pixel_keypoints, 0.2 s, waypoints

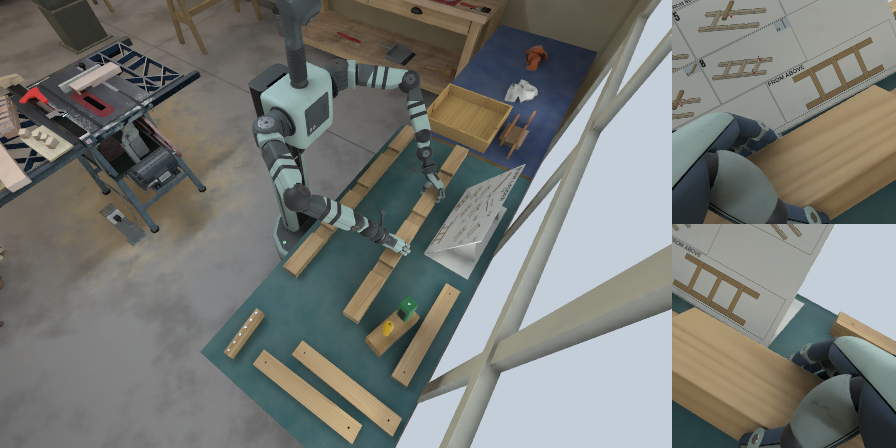R 256 80 1312, 30 18 94, 82 46 -35, 58, tips 13 5 105, 17 75 105, 3 76 105, -11 76 102. L 413 -112 1431, -21 81 54, -83 -44 34, 58, tips 12 -3 105, 17 -73 105, 3 -74 106, -10 -74 102. Base. Camera 1206, -2 -54 -84

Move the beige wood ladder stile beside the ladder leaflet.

R566525499563525497576536501t504544487i499473496m500486498r500493500 L611428498594459497607468500t503457490i499526496m500515498r501507500 B500500500
